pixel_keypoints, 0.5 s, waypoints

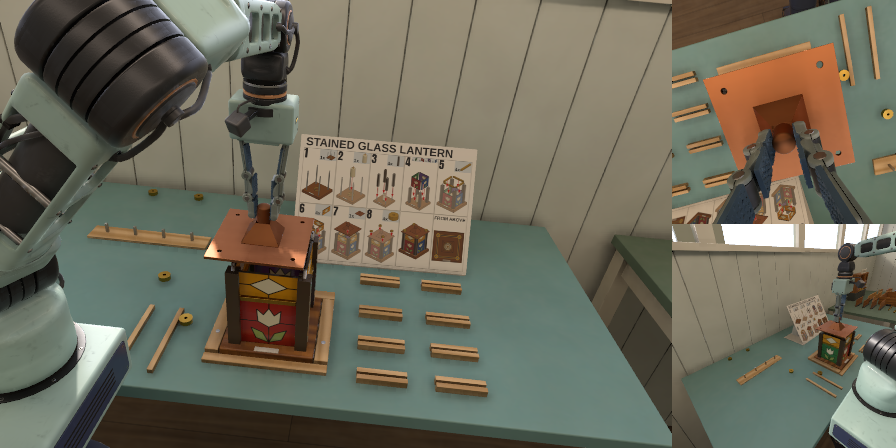R -120 -31 778, -9 85 52, -99 -11 1, 23. Base. Camera 657, 8 -85 -51

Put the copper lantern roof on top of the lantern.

R441382509445483509434480508
